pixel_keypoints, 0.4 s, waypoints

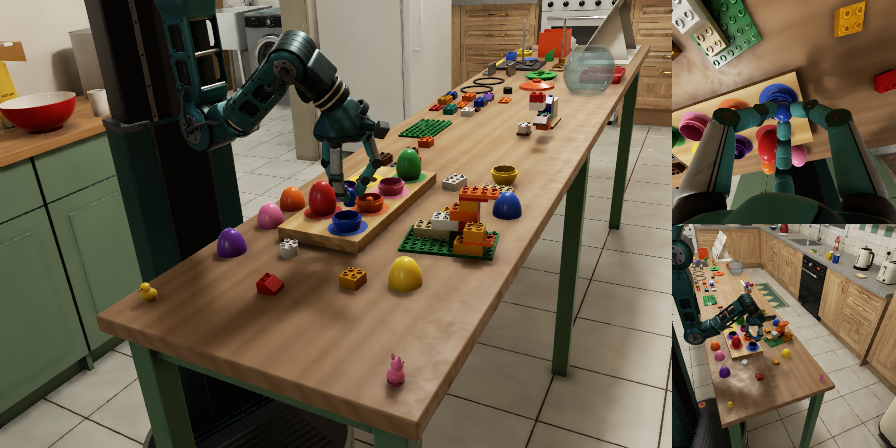R 21 -59 1042, 8 91 40, -98 16 -15, 17, tips 0 -18 152, 15 9 152, -13 7 152. Base. Camera 487, -8 -91 -41

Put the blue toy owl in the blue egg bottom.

R502341519513439519501443520t500501500i495497499m505497498 B500500500
